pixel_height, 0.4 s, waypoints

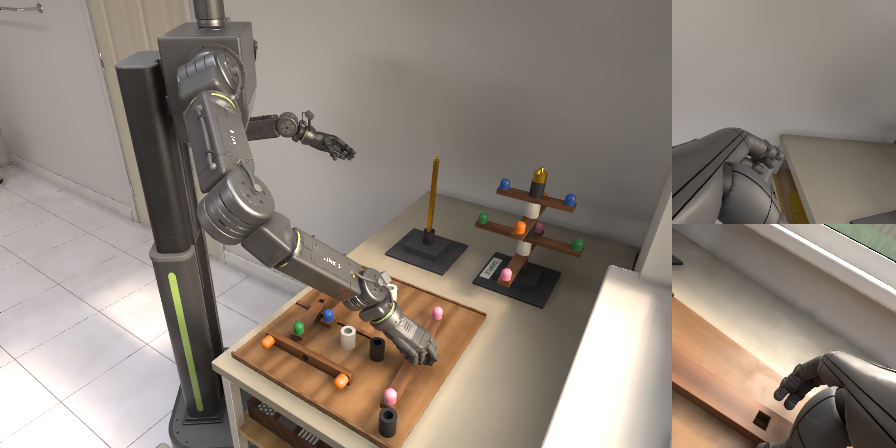R 160 708 716, 13 97 22, 87 0 -49, 39, tips 13 13 105, 20 64 105, 5 64 105, -8 34 56, -17 32 50. L 22 542 1414, 64 51 -57, -58 -15 -80, 81, tips 13 10 103, 18 -89 104, 3 -90 105, -11 -90 102, -24 -88 86. Base. Camera 742, 0 49 87, 100 1 0

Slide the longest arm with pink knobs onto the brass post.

R414357021500500500485t500508500i500490500m500492500r500500500l500500500 L343154200
